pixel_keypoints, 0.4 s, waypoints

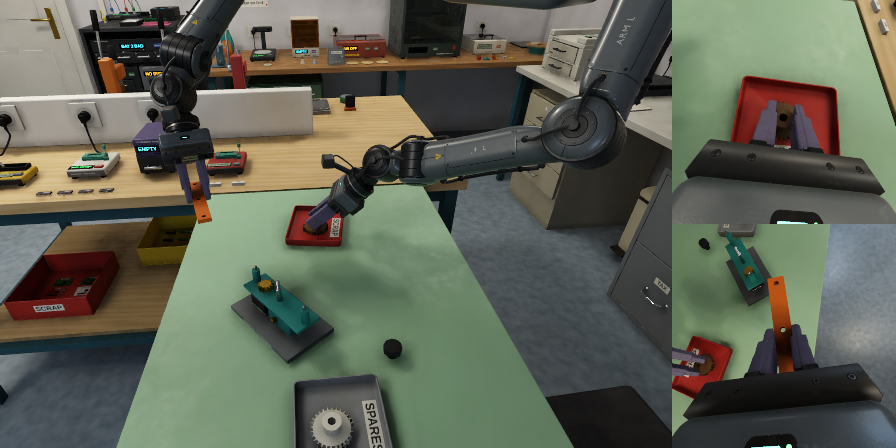R -267 -57 798, 26 96 -9, -92 22 -32, 23. L -49 -13 951, -71 54 46, 12 -54 83, 23. Base. Camera 1401, -1 -84 -54

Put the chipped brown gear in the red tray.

R348368500367453495357456504 L516447501481480511477503491 B500500500
